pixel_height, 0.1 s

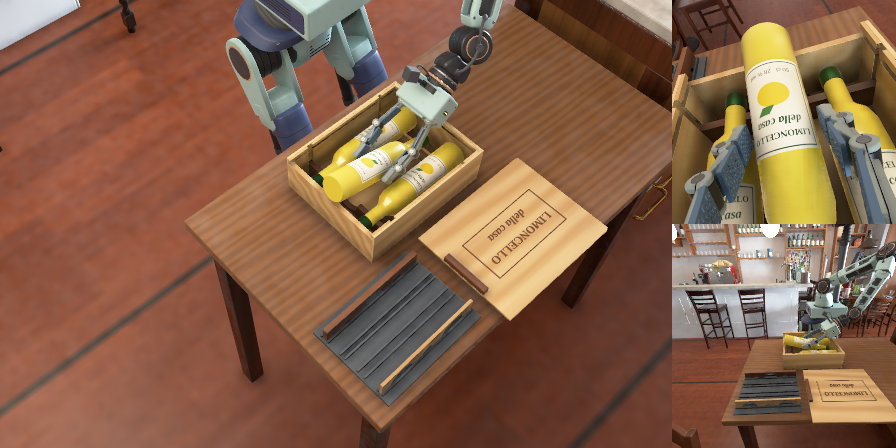R 85 1199 896, -62 54 -58, -68 1 73, 66. Base. Camera 1287, 0 85 53, 100 -1 0

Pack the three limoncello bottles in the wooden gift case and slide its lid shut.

R376161087501500499500 B500500500
